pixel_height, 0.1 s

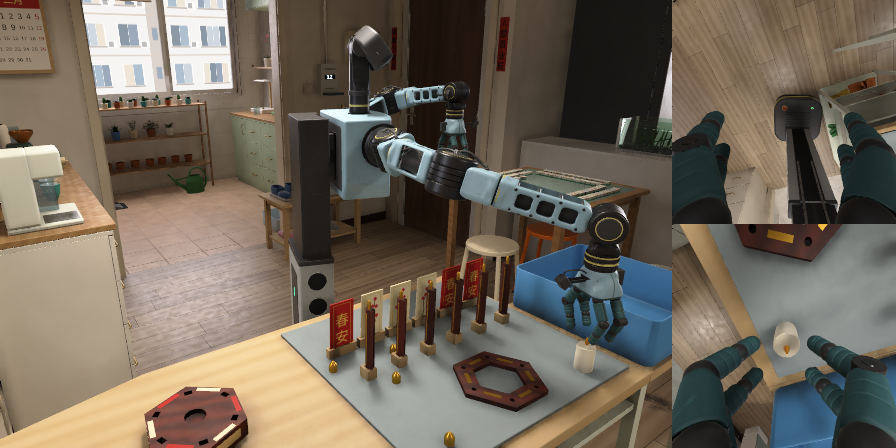R 500 516 869, 0 100 0, -23 0 97, 45, tips 19 -30 131, 19 30 131, -19 30 131, -19 -30 131. L 401 329 1712, 0 100 0, 24 0 -97, 112, tips 19 66 131, 19 -66 131, -19 -66 131, -19 66 131. Base. Camera 620, 0 32 95, 100 1 0

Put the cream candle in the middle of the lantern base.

R588333091t500500500i500500500m500500500r500500500 L451156291500500500500 B500500500
